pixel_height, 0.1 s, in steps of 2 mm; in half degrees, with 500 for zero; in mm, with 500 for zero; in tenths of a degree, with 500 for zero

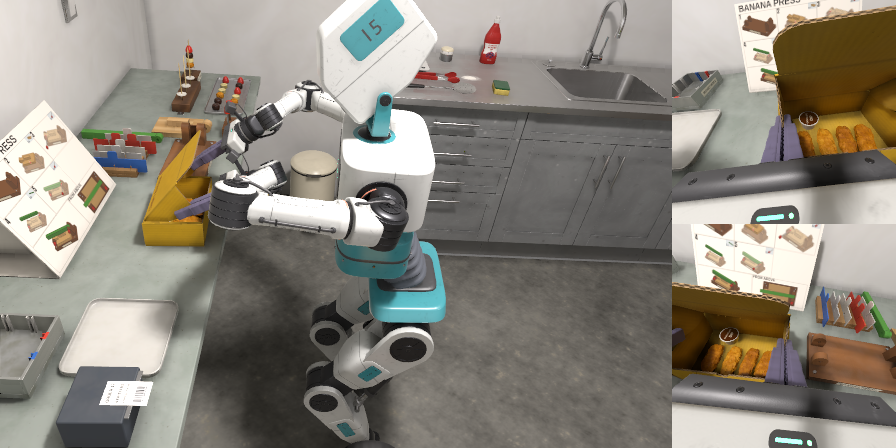R -342 776 1312, -81 59 -7, -8 1 100, 2. L -332 800 1104, -89 45 -8, -10 -1 100, 2. Base. Camera 1750, 5 59 81, 100 -8 0

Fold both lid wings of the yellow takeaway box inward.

R193163487500501500520 L180212475500500500498 B500500500
